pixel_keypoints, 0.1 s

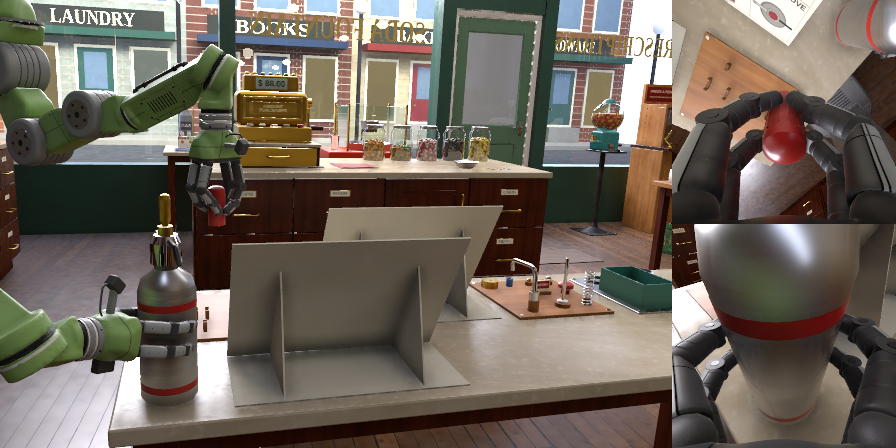R -282 175 980, 45 8 89, 88 13 -46, 86, tips 19 -52 147, 18 50 147, -18 49 147, -18 -52 147. L -226 -30 1129, -3 98 21, -70 13 -70, 2, tips 19 9 143, 18 -9 144, -18 -8 144, -18 10 144. Base. Camera 493, 3 -98 -21

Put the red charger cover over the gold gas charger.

R272666500309647496350665503t500523499i499461494m499463494r499543494 L367356448364456450372455447t499488494i500522488m500522488r500476486 B500500500
